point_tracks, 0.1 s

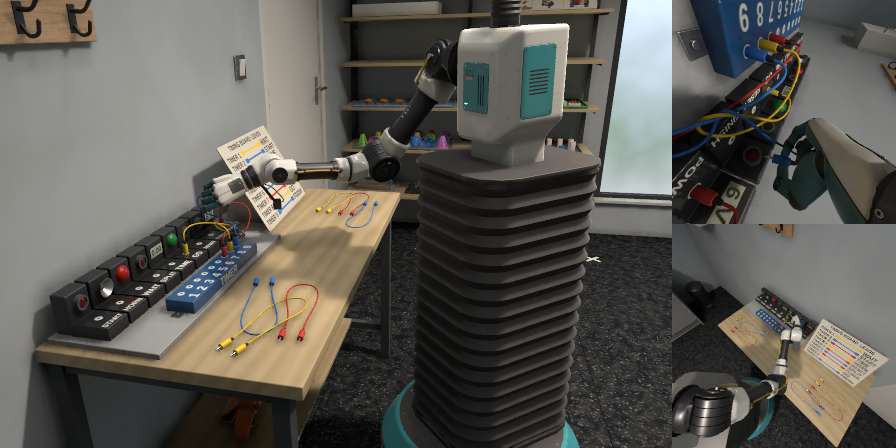R -375 -51 1519, -84 32 45, -34 33 -88, 2, tips 17 34 107, 20 56 108, 6 46 63, -10 44 55, -22 42 51. Base. Camera 1307, -3 -94 -34
0: (234.9, 190.6, 1.466)
1: (205.2, 204.1, 1.529)
2: (201.0, 206.3, 1.510)
3: (0.017, 0.034, 0.107)
4: (0.020, 0.056, 0.108)
5: (0.006, 0.046, 0.063)
6: (-0.010, 0.044, 0.055)
7: (-0.022, 0.042, 0.051)
base: (0.000, 0.000, 0.000)

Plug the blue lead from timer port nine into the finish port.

0: (235.3, 193.6, 1.470)
1: (205.2, 206.9, 1.531)
2: (201.2, 208.9, 1.513)
3: (0.019, 0.044, 0.102)
4: (0.021, 0.047, 0.104)
6: (-0.010, 0.043, 0.056)
7: (-0.021, 0.042, 0.051)
